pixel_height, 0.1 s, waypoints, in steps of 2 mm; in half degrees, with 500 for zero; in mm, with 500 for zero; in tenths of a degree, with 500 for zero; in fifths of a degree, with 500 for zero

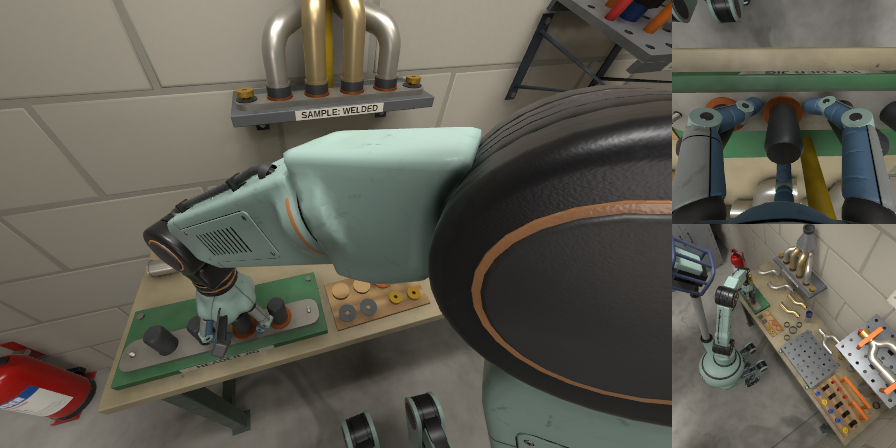R -184 477 206, -1 100 -1, -97 -1 26, 54, tips 0 -36 147, 30 17 147, -30 17 146. Base. Head -14 45. Camera 1281, 0 70 71, 100 0 0

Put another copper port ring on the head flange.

R241321405501500499501t500498500i500500500m500500500 B500500500
